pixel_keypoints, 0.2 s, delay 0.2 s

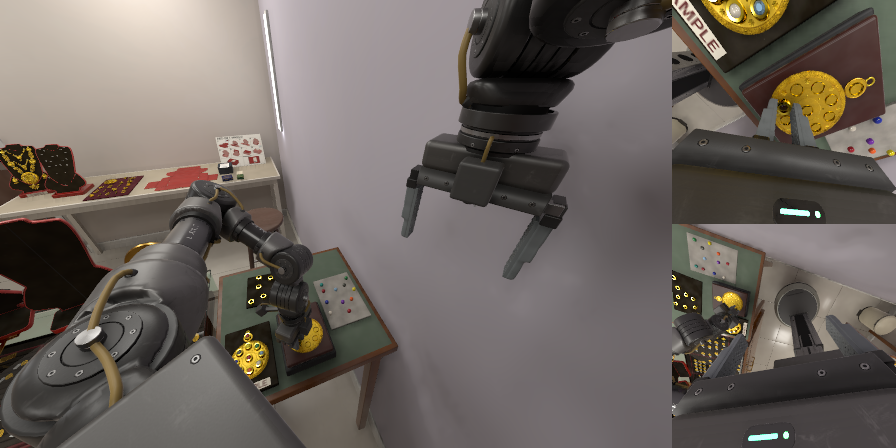R 147 25 278, 0 83 56, 78 35 -52, 110. L -111 339 650, 0 83 56, 35 -52 77, 20. Base. Camera 716, 0 -83 -56

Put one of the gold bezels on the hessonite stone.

R655381498 L457636503465661512457687494 B500500500
